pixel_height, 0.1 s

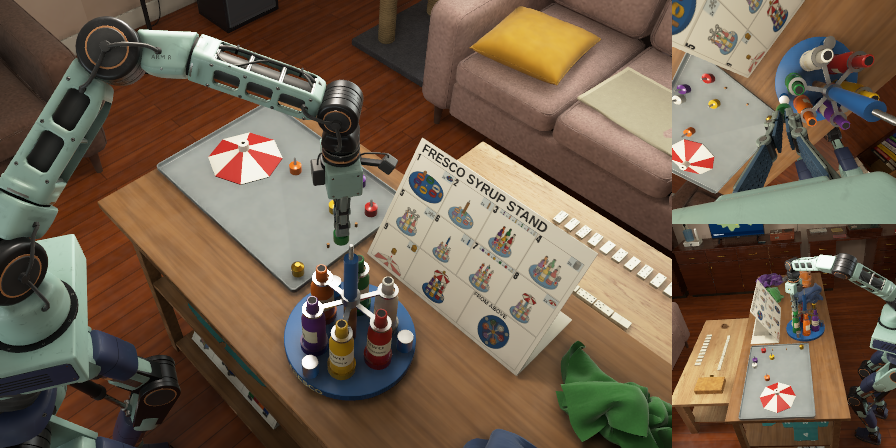R 3 941 804, 0 100 0, 16 0 -99, 7. Base. Camera 1184, -1 76 65, 100 1 0

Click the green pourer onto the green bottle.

R354232247500490499493
